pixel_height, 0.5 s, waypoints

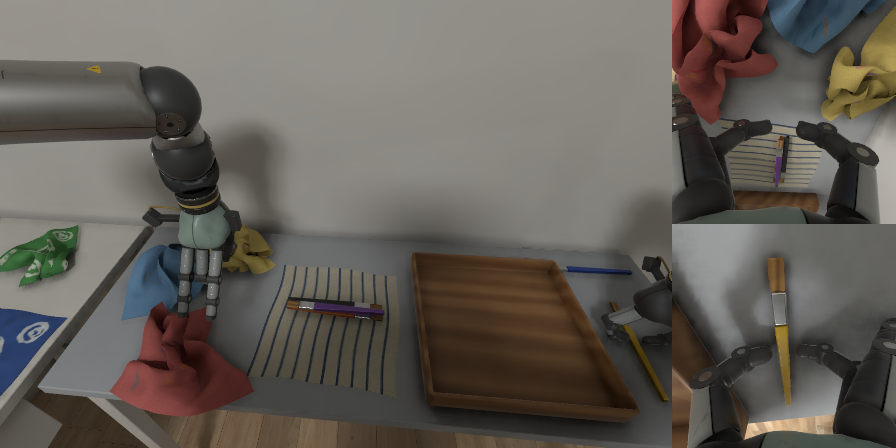R 537 547 309, 2 100 -1, 98 -2 -18, 23, tips 0 -21 128, 23 102 130, 0 19 130, -23 100 132. L -205 445 392, -1 100 0, 10 0 99, 24, tips 0 22 129, 23 -101 131, 0 -20 130, -23 -102 129. Base. Camera 551, 0 65 76, 100 0 0

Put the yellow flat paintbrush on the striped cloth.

R631340002500500500499t500502500i500500500m500499500r500504496 L221267107500500500501t500500500i500498498m500500500r500500500 B500500500
